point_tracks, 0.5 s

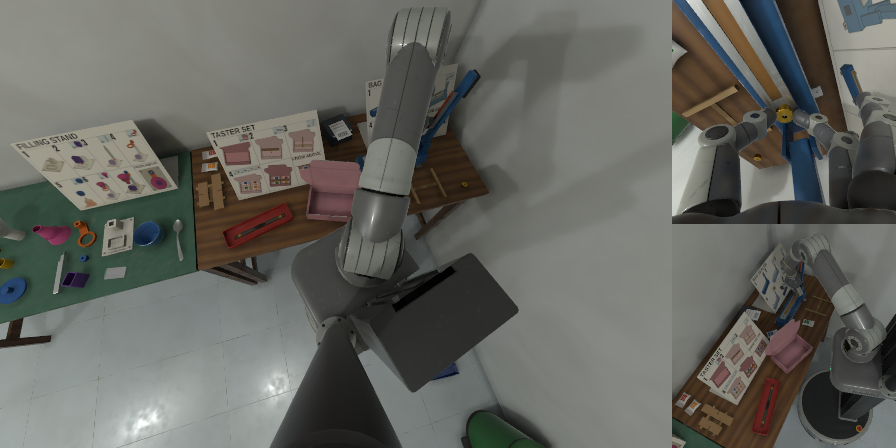R 343 -352 1007, 20 40 89, 25 -90 35, 20, tips 0 -22 175, 30 99 174, 0 21 177, -30 100 174. Camera 913, 0 -36 -93
0: (414.3, 123.1, 0.899)
1: (410.7, 148.0, 0.999)
2: (411.8, 141.1, 1.014)
3: (0.000, -0.022, 0.175)
4: (0.030, 0.099, 0.174)
5: (0.000, 0.021, 0.177)
6: (-0.030, 0.100, 0.174)

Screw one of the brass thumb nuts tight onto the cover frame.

0: (414.7, 122.3, 0.901)
1: (410.8, 146.5, 1.002)
2: (412.3, 142.3, 1.010)
3: (0.000, -0.013, 0.172)
4: (0.030, 0.094, 0.176)
5: (0.000, 0.006, 0.171)
6: (-0.030, 0.097, 0.176)
